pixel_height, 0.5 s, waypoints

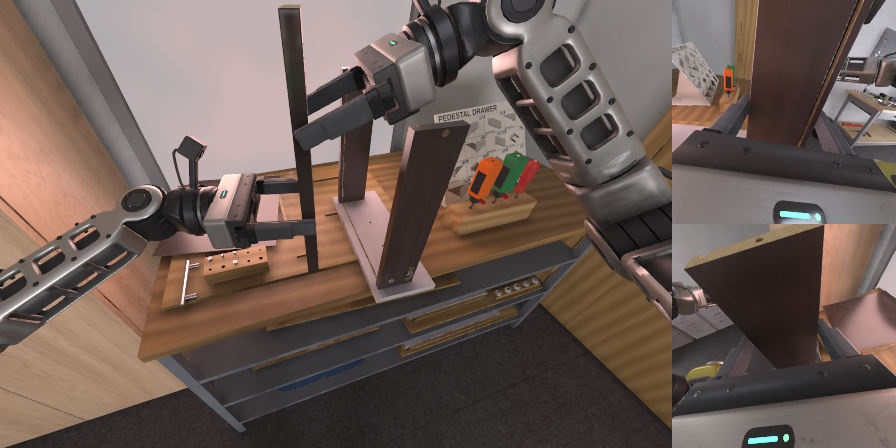R -30 102 294, -89 44 -8, -9 0 100, 87. L -43 221 293, 100 0 10, 10 0 -100, 87. Base. Camera 541, 0 66 75, 100 0 0

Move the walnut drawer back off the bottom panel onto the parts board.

R308118440500500500490 L305203321500500500523 B500500500
